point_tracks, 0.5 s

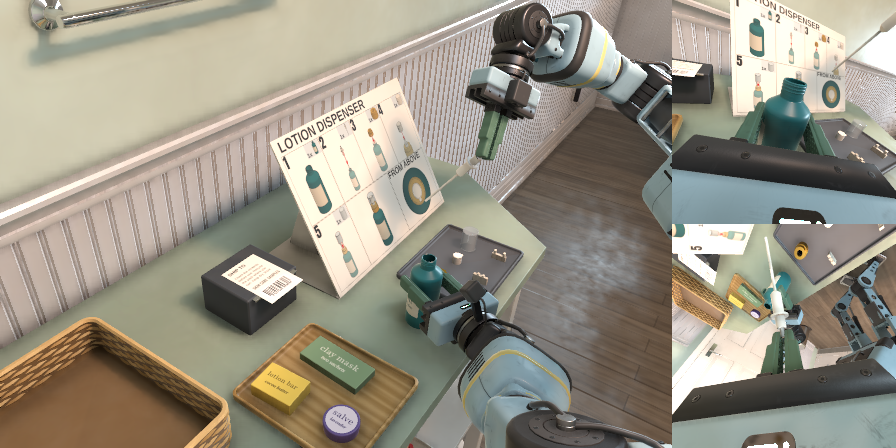R 244 -118 910, -28 96 -1, 85 26 46, 4. L 142 90 928, -48 -50 73, 88 -25 41, 50. Base. Camera 664, 2 -84 -55
0: (506.1, 79.6, 0.912)
1: (480.0, 148.0, 0.905)
2: (490.9, 152.8, 0.916)
10: (468.0, 323.1, 0.841)
11: (438.1, 271.5, 0.942)
12: (403.3, 283.8, 0.914)
base: (0.000, 0.000, 0.000)

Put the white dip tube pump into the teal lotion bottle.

0: (484.4, 71.6, 0.868)
1: (456.2, 143.5, 0.863)
2: (469.1, 147.1, 0.861)
10: (467.9, 323.6, 0.841)
11: (435.7, 272.9, 0.941)
12: (405.7, 283.5, 0.916)
